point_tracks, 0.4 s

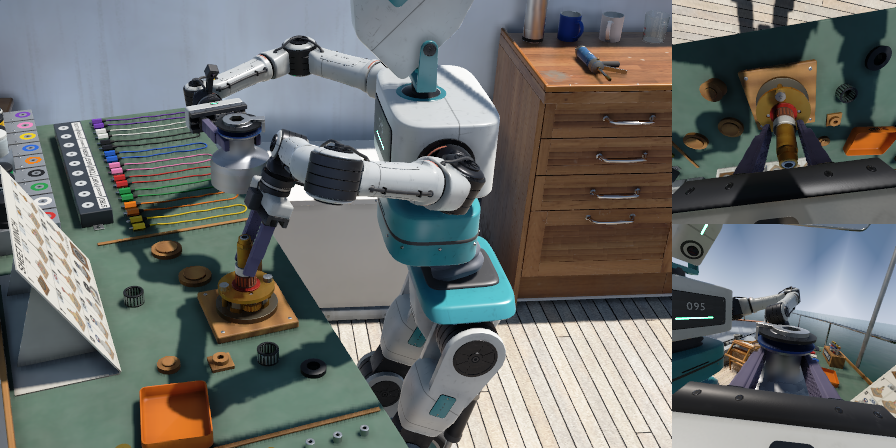R -198 -173 1919, 46 47 -76, -89 21 -40, 58. L -181 78 1854, -36 87 34, 36 47 -81, 47. Base. Camera 1116, 2 -87 -50
0: (218.9, 118.2, 2.010)
1: (257.1, 136.8, 1.935)
2: (222.2, 143.5, 1.903)
10: (264.9, 209.7, 1.813)
11: (249.9, 270.3, 1.827)
12: (240.4, 253.6, 1.881)
base: (0.000, 0.000, 0.000)

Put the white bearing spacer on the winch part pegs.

0: (219.1, 117.6, 2.009)
1: (255.1, 136.3, 1.932)
2: (224.7, 142.1, 1.904)
10: (265.8, 209.7, 1.812)
11: (247.2, 264.3, 1.845)
12: (244.2, 258.9, 1.862)
